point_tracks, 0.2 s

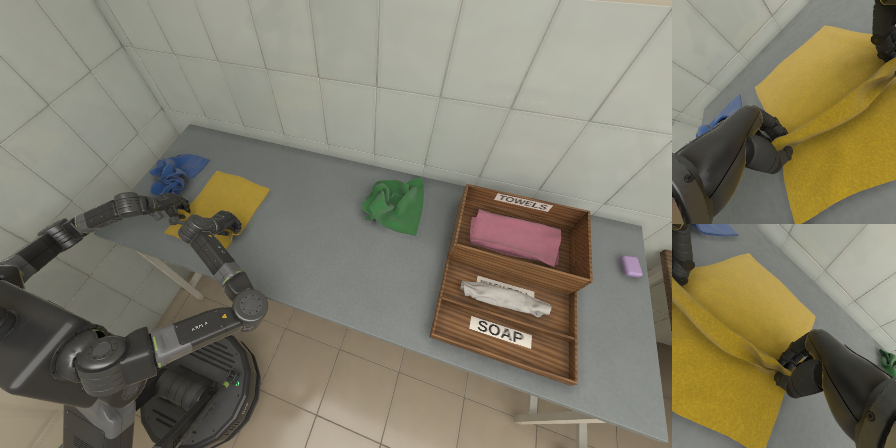R -401 26 1194, 5 51 86, 32 -82 47, 5, tips 16 38 123, 20 59 125, 4 58 125, -13 55 122, -27 56 109. L -592 -34 1250, 11 53 84, -48 77 -42, 4, tips 16 -42 122, 21 -60 124, 4 -61 124, -13 -57 122, -27 -59 109. Base. Camera 1010, -7 -53 -84
0: (215.1, 212.8, 1.091)
1: (225.5, 233.0, 1.188)
2: (228.8, 227.2, 1.200)
3: (0.016, 0.038, 0.123)
4: (0.020, 0.059, 0.125)
5: (0.004, 0.058, 0.125)
6: (-0.013, 0.055, 0.122)
7: (-0.027, 0.056, 0.109)
10: (165.7, 195.7, 1.149)
11: (180.7, 216.6, 1.245)
12: (184.9, 211.9, 1.255)
13: (0.016, -0.042, 0.122)
14: (0.021, -0.060, 0.124)
15: (0.004, -0.061, 0.124)
16: (-0.013, -0.057, 0.122)
17: (-0.027, -0.059, 0.109)
base: (0.000, 0.000, 0.000)

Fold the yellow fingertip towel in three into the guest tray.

0: (214.4, 211.8, 1.085)
1: (225.3, 231.5, 1.184)
2: (227.9, 227.0, 1.193)
3: (0.017, 0.050, 0.119)
4: (0.020, 0.051, 0.122)
5: (0.004, 0.055, 0.124)
6: (-0.012, 0.054, 0.121)
7: (-0.027, 0.055, 0.109)
10: (164.7, 194.4, 1.144)
11: (180.3, 215.1, 1.241)
12: (183.8, 211.1, 1.249)
13: (0.016, -0.050, 0.119)
14: (0.020, -0.053, 0.122)
15: (0.004, -0.058, 0.123)
17: (-0.027, -0.060, 0.109)
